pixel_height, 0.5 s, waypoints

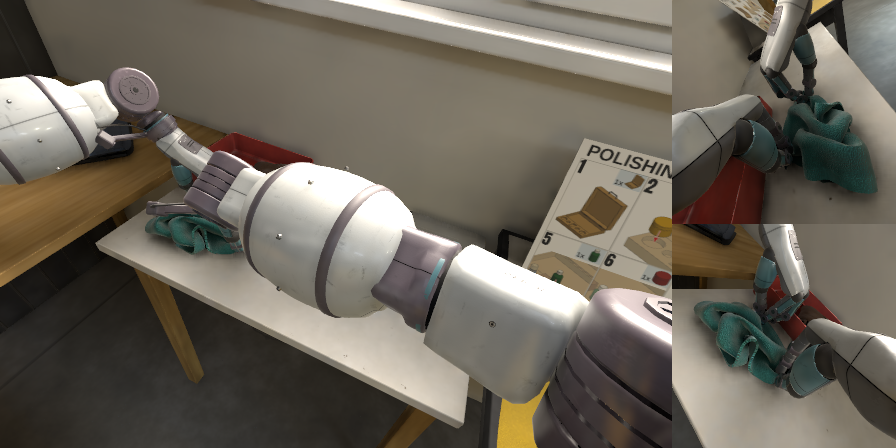R -141 492 460, 0 100 2, -5 -2 100, 0, tips 23 48 153, 30 68 155, 6 66 153. L -239 491 563, 1 100 0, -99 1 10, 0, tips 21 -47 154, 31 -60 154, 7 -61 154. Base. Camera 514, 8 68 73, 99 -11 0

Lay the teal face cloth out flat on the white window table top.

R241228063499496500500t502529488i499479491m500493496 L203190063500501501500t505468486i496519491m500510495 B500500500
